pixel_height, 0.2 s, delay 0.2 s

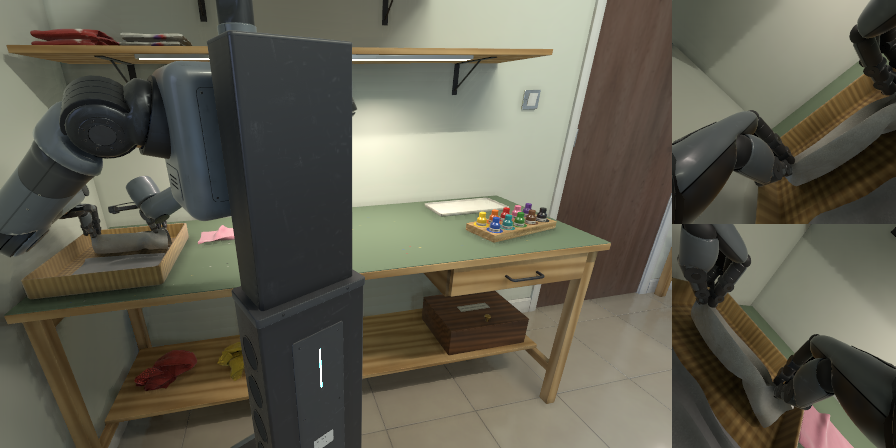R -617 397 1037, -5 96 26, -45 -26 86, 0, tips 17 39 124, 24 53 126, 6 56 126, -13 47 121. L -795 395 1003, -5 96 26, 19 27 -94, 0, tips 14 -39 124, 24 -48 124, 6 -52 126, -13 -48 121. Base. Camera 489, -1 36 93, 100 2 0

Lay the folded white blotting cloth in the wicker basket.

R150235081503500500500t505533484i498479490m500488494r500500500 L088240083503500501500t508469485i498518492m500513493r500500500 B500500500
